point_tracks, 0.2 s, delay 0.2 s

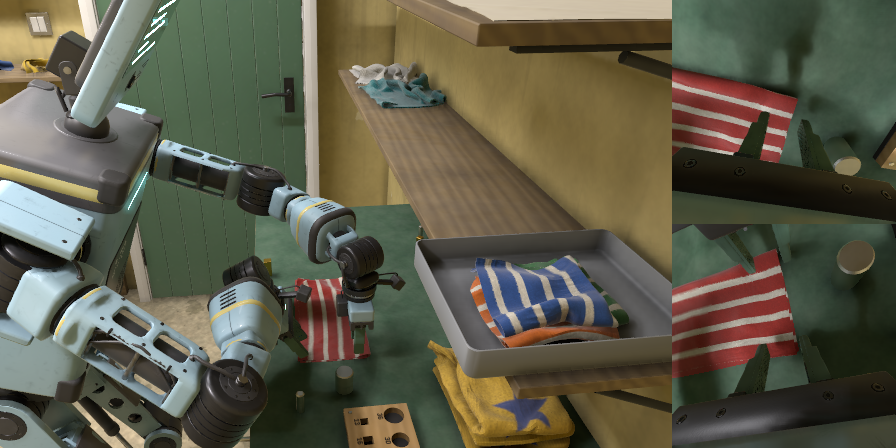R -73 252 1139, 46 71 53, 10 55 -83, 38. L 45 248 1149, -1 88 48, 9 48 -87, 37. Base. Camera 1600, 0 -88 -47
0: (270.3, 306.7, 1.076)
1: (299.7, 332.6, 1.163)
2: (300.9, 352.8, 1.115)
10: (357.9, 293.5, 1.092)
11: (358.1, 348.6, 1.124)
12: (354.7, 330.8, 1.174)
base: (0.000, 0.000, 0.000)

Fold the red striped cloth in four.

0: (272.5, 313.2, 1.081)
1: (301.5, 338.3, 1.169)
2: (302.9, 358.7, 1.121)
10: (360.5, 301.2, 1.095)
11: (360.3, 354.9, 1.132)
12: (356.8, 336.3, 1.181)
